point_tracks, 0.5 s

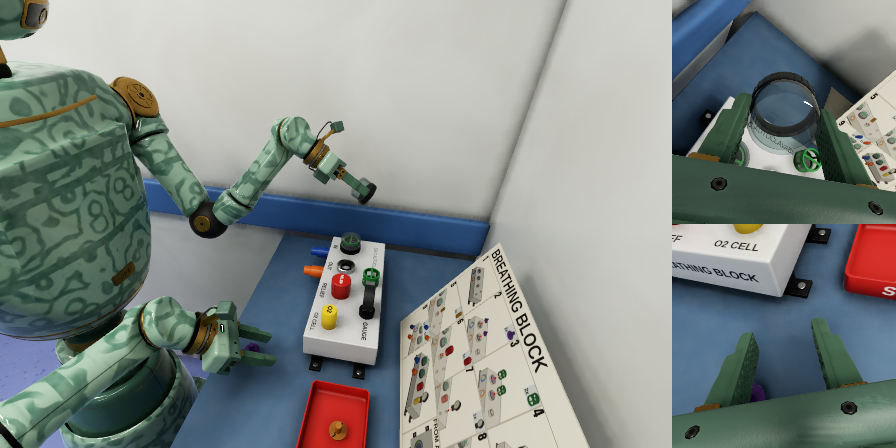R -136 242 652, 73 39 56, 32 53 -79, 45. L 60 -88 824, 78 56 27, 15 25 -96, 53. Camera 1474, 5 -84 -53
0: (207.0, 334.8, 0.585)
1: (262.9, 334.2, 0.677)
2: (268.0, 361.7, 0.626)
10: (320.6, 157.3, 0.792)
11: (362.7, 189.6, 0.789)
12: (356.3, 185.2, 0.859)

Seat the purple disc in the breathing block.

0: (193.1, 324.1, 0.617)
1: (248.5, 324.0, 0.710)
2: (252.5, 349.2, 0.659)
10: (320.7, 157.3, 0.792)
11: (362.3, 189.2, 0.794)
12: (356.7, 185.5, 0.854)
